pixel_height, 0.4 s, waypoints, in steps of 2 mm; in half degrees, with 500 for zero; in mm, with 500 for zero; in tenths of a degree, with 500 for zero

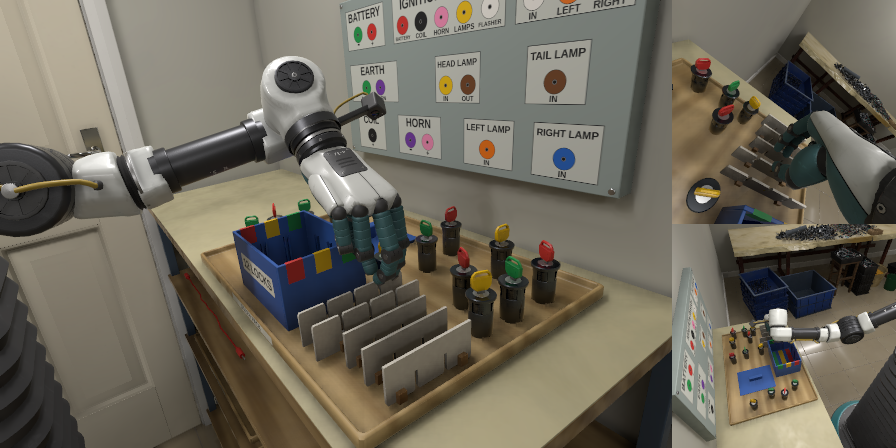R 24 213 414, 5 100 -7, 52 -9 -85, 12, tips 15 33 124, 24 60 126, 6 60 125, -10 40 66, -21 39 60. Base. Camera 1163, -4 35 93, 99 11 0

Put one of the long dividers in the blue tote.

R381289460499500500494t500505500i500494500m500495500r500500500l501500500 B500500500
